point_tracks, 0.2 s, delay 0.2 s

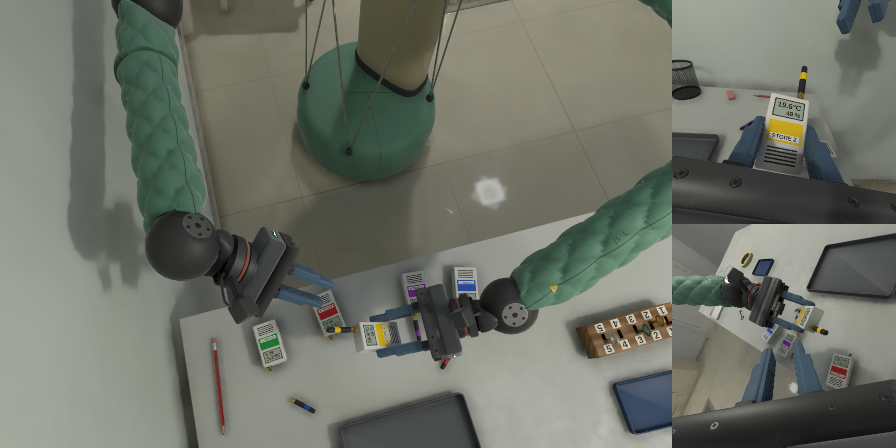R -25 98 678, 79 35 51, -50 85 19, 22. L 74 184 764, -95 27 17, -17 -88 44, 44. Camera 923, 0 -32 -95
0: (245.3, 265.6, 0.618)
1: (325.1, 278.4, 0.674)
2: (311.2, 301.8, 0.682)
10: (452.1, 317.7, 0.744)
11: (375.9, 315.9, 0.779)
12: (384.2, 354.4, 0.750)

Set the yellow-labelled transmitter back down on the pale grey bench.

0: (247.0, 257.2, 0.603)
1: (327.6, 269.9, 0.662)
2: (315.1, 296.0, 0.665)
10: (433.5, 304.0, 0.750)
11: (364.6, 327.4, 0.784)
12: (381.8, 356.1, 0.769)
